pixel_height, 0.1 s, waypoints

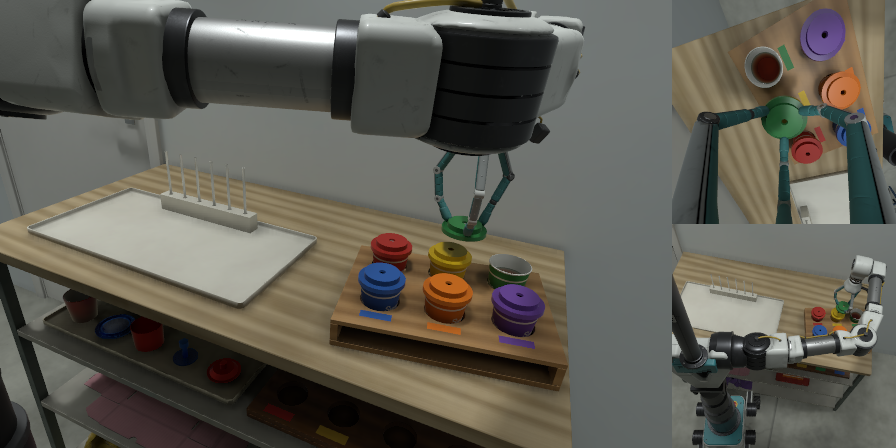R 240 317 690, 0 100 0, -94 0 -34, 53, tips 0 -33 200, 28 16 199, -29 17 199. Base. Camera 478, 2 43 90, 100 -5 0

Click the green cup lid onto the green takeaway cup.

R512227162500500499486t500503499i499499500m503498499 B500500500
